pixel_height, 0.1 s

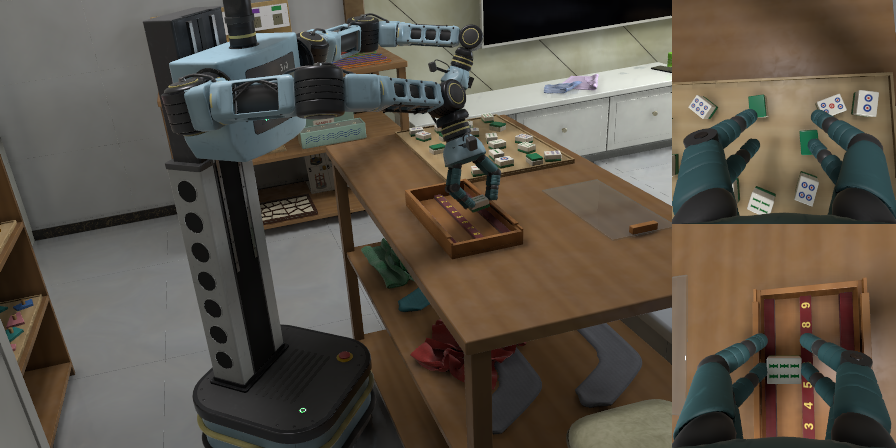R 239 573 1287, 23 90 -38, -96 17 -21, 33, tips 19 -25 131, 19 25 131, -19 26 131, -19 -26 131. L 246 549 1847, -42 88 -20, -20 12 97, 55, tips 19 36 131, 19 -36 131, -19 -36 131, -19 36 131. Base. Camera 648, -5 42 91, 99 11 0

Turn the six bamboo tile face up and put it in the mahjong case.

R478198073499500500501t500500500i500500500m500487497r500512497 L441124056514491500500t500500500i500500500m500500500r500499499 B500500500
